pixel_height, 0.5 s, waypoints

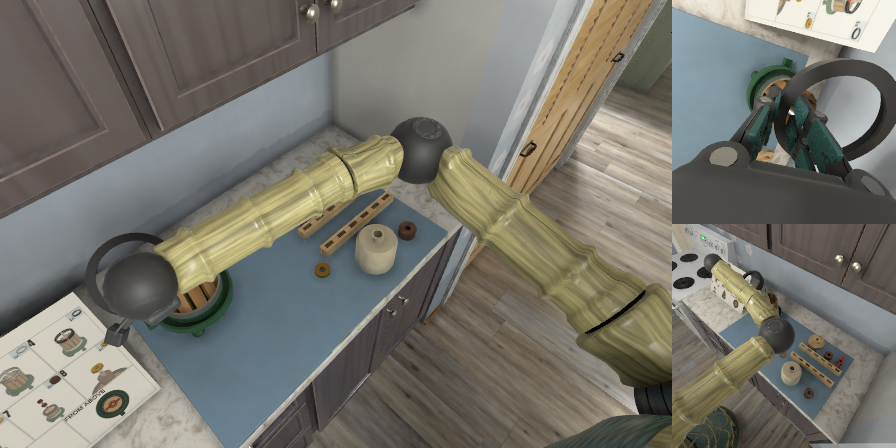R -325 635 328, -33 87 36, -63 -49 61, 19. Base. Camera 923, 0 78 63, 100 0 0

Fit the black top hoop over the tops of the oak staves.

R170294268508500509481 B500500500
